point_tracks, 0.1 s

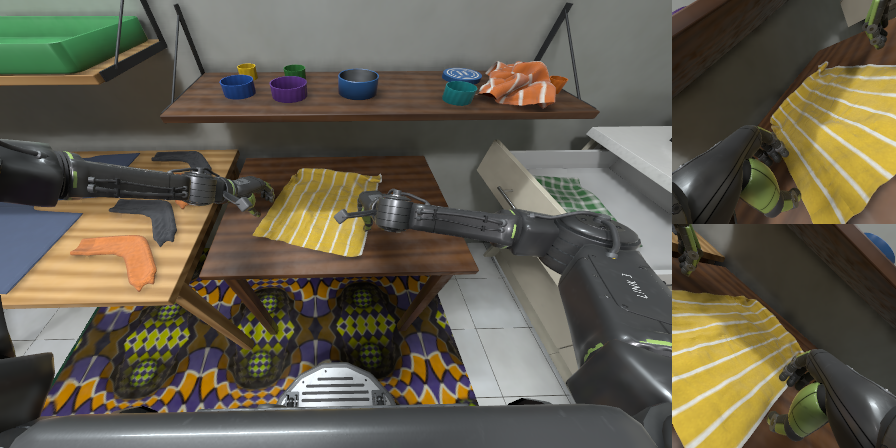R 83 -15 660, -2 49 87, -11 -87 48, 45, tips 15 17 124, 21 77 125, 4 77 125, -12 78 122, -28 80 109. L -225 -57 697, 8 50 86, -46 79 -42, 46, tips 15 -16 124, 21 -77 125, 4 -77 125, -13 -78 121, -28 -80 109. Base. Head -1 50. Camera 1328, 0 -64 -77
0: (369.5, 193.2, 0.555)
1: (365.2, 227.6, 0.644)
2: (361.3, 208.5, 0.676)
3: (0.015, 0.017, 0.124)
4: (0.021, 0.077, 0.125)
5: (0.004, 0.077, 0.125)
6: (-0.012, 0.078, 0.122)
7: (-0.028, 0.080, 0.109)
10: (246.6, 179.0, 0.593)
11: (256.4, 213.0, 0.683)
12: (269.0, 197.0, 0.711)
13: (0.015, -0.016, 0.124)
14: (0.021, -0.077, 0.125)
15: (0.004, -0.077, 0.125)
16: (-0.013, -0.078, 0.121)
17: (-0.028, -0.080, 0.109)
base: (0.000, 0.000, 0.000)
head: (-0.016, 0.872)

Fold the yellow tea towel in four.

0: (367.1, 196.8, 0.548)
1: (363.6, 232.2, 0.634)
2: (359.6, 213.1, 0.668)
3: (0.015, 0.016, 0.124)
4: (0.021, 0.077, 0.126)
10: (244.2, 180.5, 0.589)
11: (253.2, 215.4, 0.676)
12: (266.7, 199.7, 0.705)
14: (0.021, -0.077, 0.126)
